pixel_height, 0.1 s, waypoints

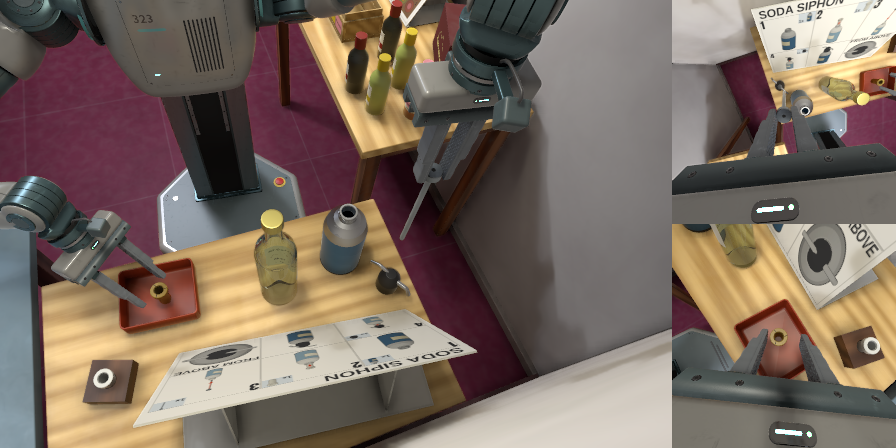R -309 835 307, 46 87 -19, -39 0 -92, 56. L 167 461 348, 0 100 0, -98 0 -21, 25. Base. Camera 922, 7 87 49, 100 -8 0

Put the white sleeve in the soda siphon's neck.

R105330117500548502503 L433169460499498500490 B500499500
